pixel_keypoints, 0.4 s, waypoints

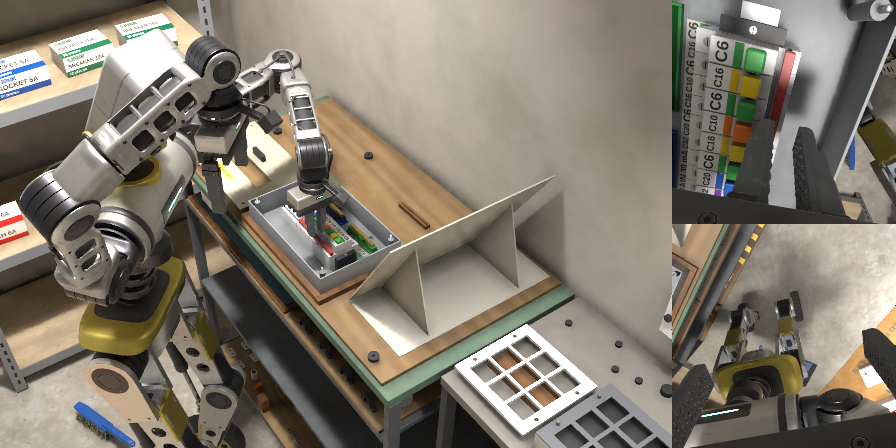R -165 -67 1225, 3 75 66, -19 65 -74, 110. L -45 10 1777, 3 76 65, -83 38 -40, 16. Base. Camera 1281, -3 -75 -66

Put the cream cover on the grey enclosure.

R385339500 L454380563451444561464438560 B500500500
